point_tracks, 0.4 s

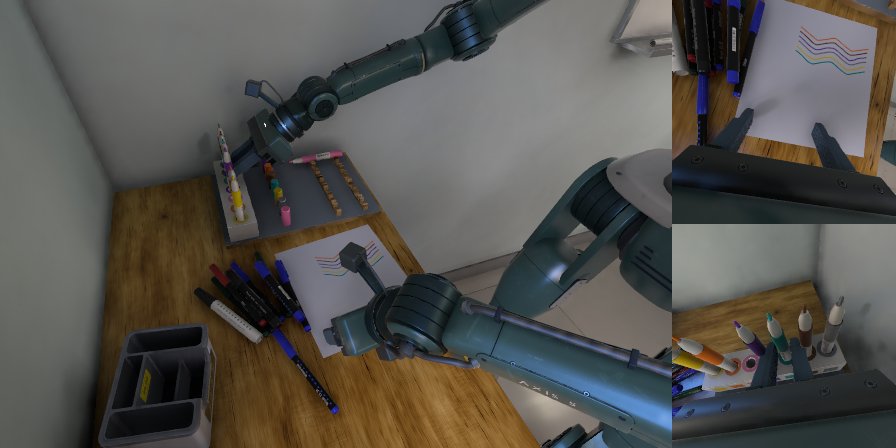R -199 -105 709, -80 58 17, -34 -67 66, 19. L 32 145 547, -25 29 92, 90 -28 33, 80. Base. Camera 501, 4 -71 -70
0: (278.5, 128.2, 0.688)
1: (231.1, 173.6, 0.697)
2: (228.0, 161.9, 0.722)
10: (388.7, 318.1, 0.436)
11: (386.5, 310.6, 0.564)
12: (325.9, 335.7, 0.530)
base: (0.000, 0.000, 0.000)

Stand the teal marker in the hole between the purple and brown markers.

0: (297.3, 112.3, 0.682)
1: (254.9, 161.9, 0.706)
2: (252.2, 150.6, 0.732)
10: (388.9, 320.7, 0.441)
11: (386.8, 313.5, 0.568)
12: (326.8, 338.5, 0.535)
